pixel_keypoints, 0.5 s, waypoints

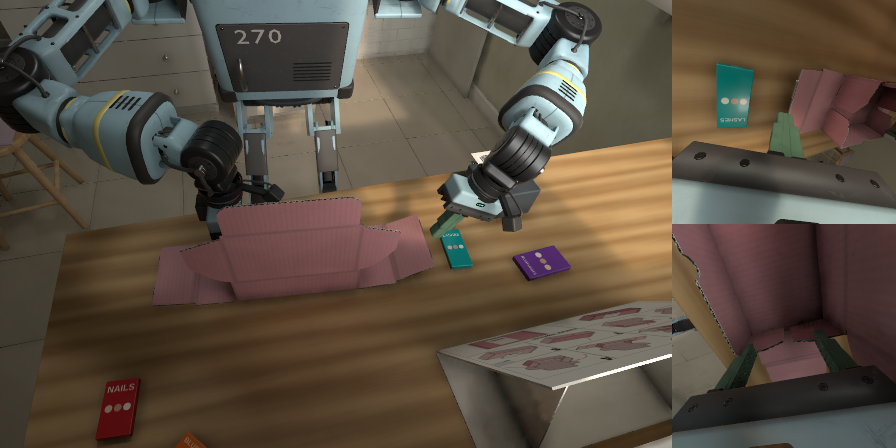R -186 31 746, -4 65 76, 13 76 -64, 82. L 198 12 794, -47 60 65, -87 -21 -45, 0. Base. Camera 683, 3 -64 -77

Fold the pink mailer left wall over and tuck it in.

R386463511398497512397565508 L621479549571528531580533537 B500500500
